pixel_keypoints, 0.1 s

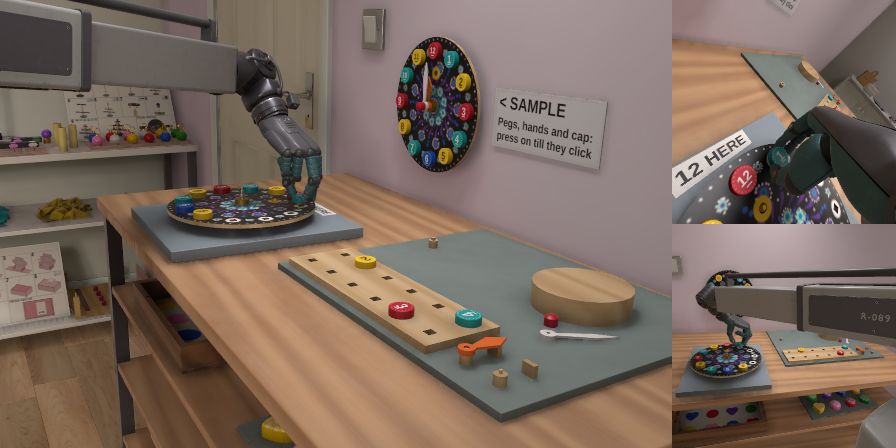R -61 -54 1217, -1 97 26, 72 19 -67, 23, tips 14 28 121, 24 66 123, 6 66 122, -8 29 64, -17 31 57. Base. Camera 350, 2 -96 -27

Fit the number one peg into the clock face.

R464350500459450496470454504t500505499i500498500m500498499r500500499l501500501 B500500500
